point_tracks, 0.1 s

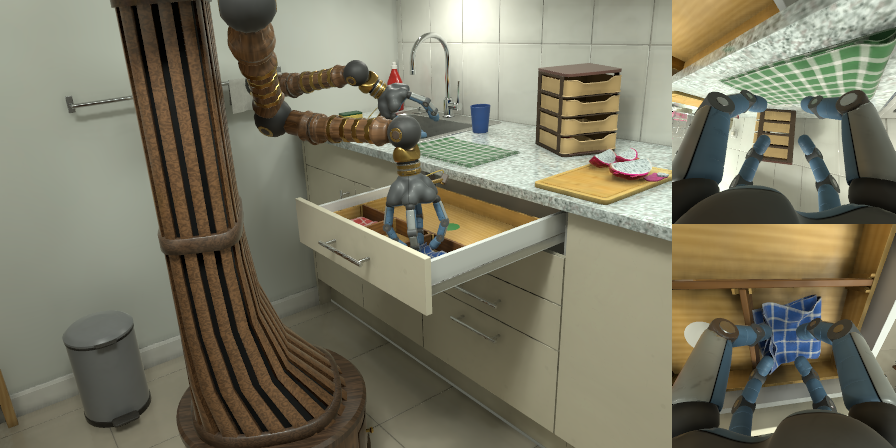R 209 49 1476, 15 96 24, -24 27 -93, 56, tips 0 -38 179, 38 0 179, 0 38 179, -38 0 179. L 295 -326 1899, 82 55 16, -41 37 83, 72, tips 0 46 179, 46 0 179, 0 -46 179, -46 0 179. Base. Camera 1413, -8 -93 -35
0: (411.4, 196.4, 1.448)
1: (418.5, 237.8, 1.512)
2: (415.5, 246.7, 1.441)
3: (0.000, -0.038, 0.179)
4: (0.038, 0.000, 0.179)
5: (0.000, 0.038, 0.179)
6: (-0.038, 0.000, 0.179)
10: (395.8, 101.9, 1.880)
11: (417.9, 130.5, 1.937)
12: (433.0, 116.0, 1.861)
13: (0.000, 0.046, 0.179)
14: (0.046, 0.000, 0.179)
15: (0.000, -0.046, 0.179)
16: (-0.046, 0.000, 0.179)
base: (0.000, 0.000, 0.000)

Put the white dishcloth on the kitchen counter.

0: (409.6, 193.1, 1.449)
1: (417.1, 234.7, 1.513)
2: (414.0, 243.4, 1.442)
10: (395.8, 101.9, 1.880)
11: (417.8, 130.5, 1.938)
12: (433.0, 116.0, 1.861)
14: (0.045, 0.000, 0.179)
